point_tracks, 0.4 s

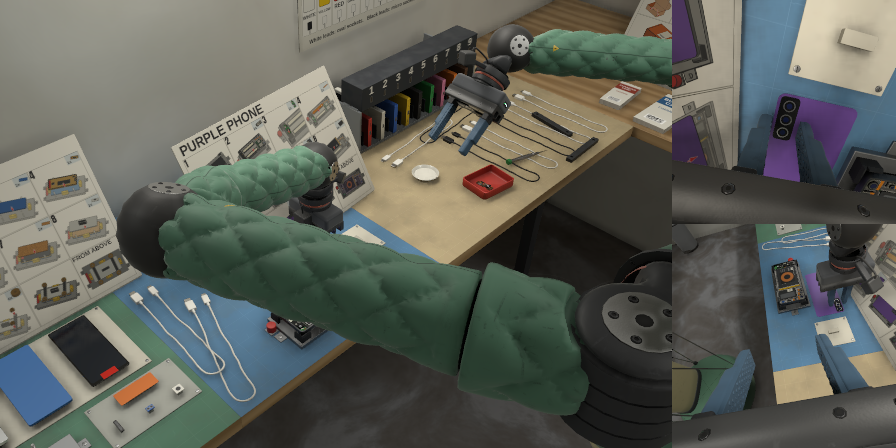R 215 -157 1366, -55 83 0, -69 -46 55, 62. L -39 51 1480, 0 77 64, 70 46 -55, 26. Base. Camera 994, 0 -77 -64
0: (484.2, 86.6, 1.366)
1: (466.1, 148.5, 1.343)
2: (432.1, 131.1, 1.389)
10: (314.5, 201.8, 1.404)
11: (323.5, 253.5, 1.468)
12: (308.2, 242.8, 1.493)
base: (0.000, 0.000, 0.000)

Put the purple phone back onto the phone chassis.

0: (484.1, 86.7, 1.366)
1: (466.0, 148.5, 1.344)
2: (432.1, 131.2, 1.389)
10: (314.6, 202.1, 1.405)
11: (322.7, 253.1, 1.470)
12: (309.1, 243.7, 1.493)
